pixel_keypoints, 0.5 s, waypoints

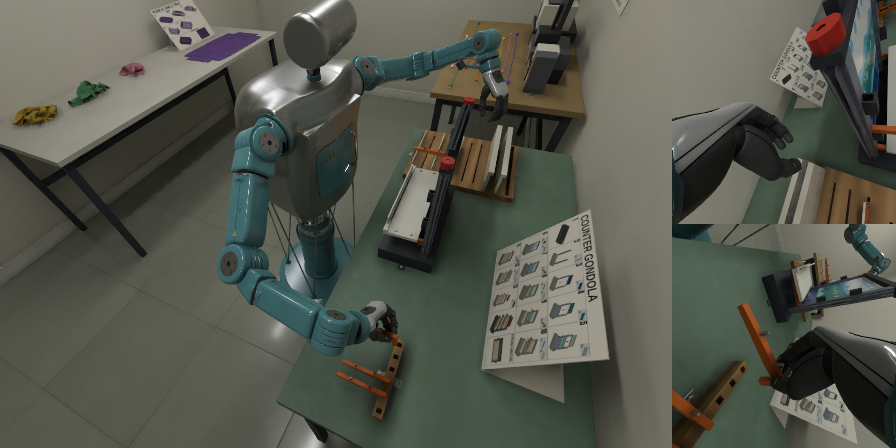R 129 266 742, 54 70 47, 41 -71 57, 5, tips 15 37 123, 23 56 126, 7 56 125. L 514 -368 1037, 6 68 73, -44 -64 63, 26, tips 15 -26 124, 23 -68 126, 6 -68 125. Base. Camera 1600, -5 -67 -74

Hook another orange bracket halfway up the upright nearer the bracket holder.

R532500576555547582557538573t502515495i498491497m499493497 L661283500646334497654340503t500500500i500500500m500501500 B500500500
